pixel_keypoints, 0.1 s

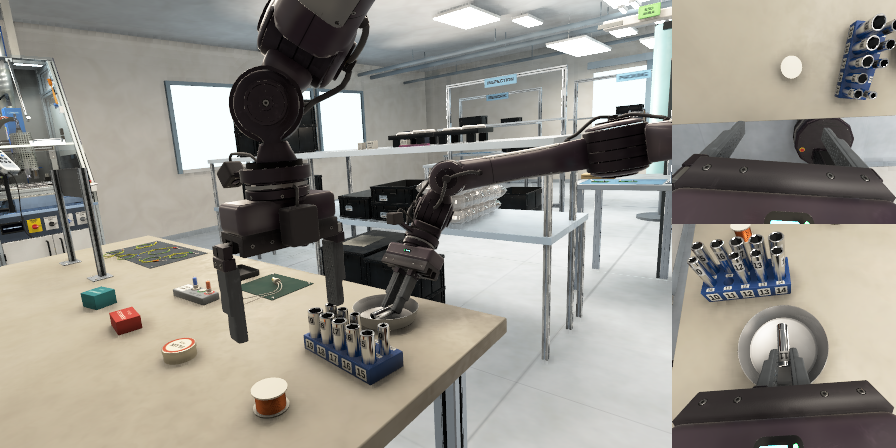R 109 156 795, -44 87 -24, -63 -10 77, 15. L -48 91 438, 8 98 19, 78 -18 60, 110. Camera 1133, -8 -98 -19

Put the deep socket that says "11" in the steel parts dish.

R580536499560620506553617491 L442459500501600500398656500
